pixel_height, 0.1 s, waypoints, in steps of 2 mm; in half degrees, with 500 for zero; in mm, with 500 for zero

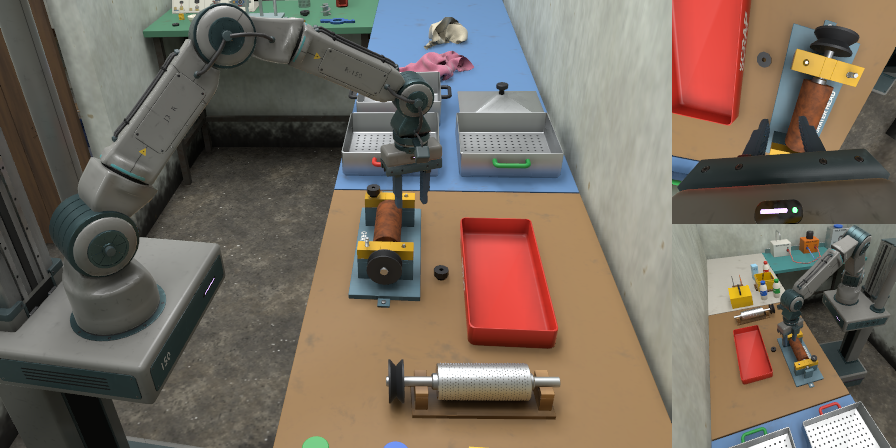R 117 658 1070, 2 100 0, -98 1 -21, 42. Camera 1647, -3 55 83, 100 5 0

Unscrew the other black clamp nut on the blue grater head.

R400190495501526500500
